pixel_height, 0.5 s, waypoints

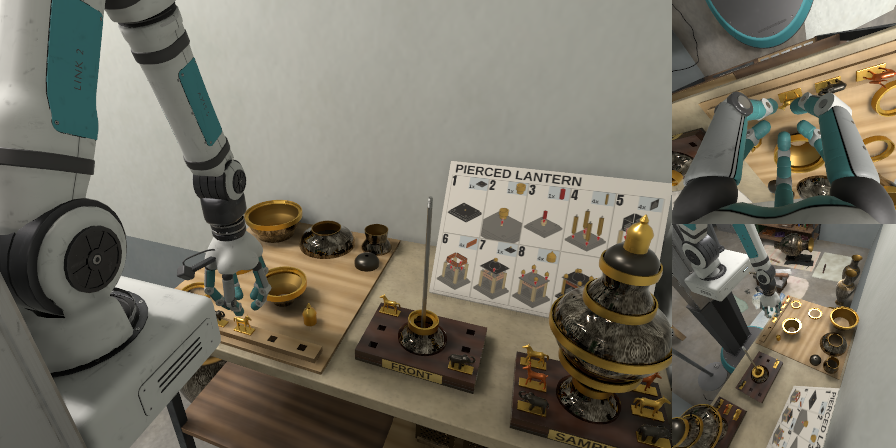R -206 538 692, 1 100 0, 10 0 100, 36, tips 0 -26 147, 25 -8 147, 15 21 147, -15 21 147, -25 -8 147. Base. Camera 641, -2 48 88, 100 5 0

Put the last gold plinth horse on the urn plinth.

R246320050500503501500t500500500i500500500m500500500r500500500l501500500 B500500500
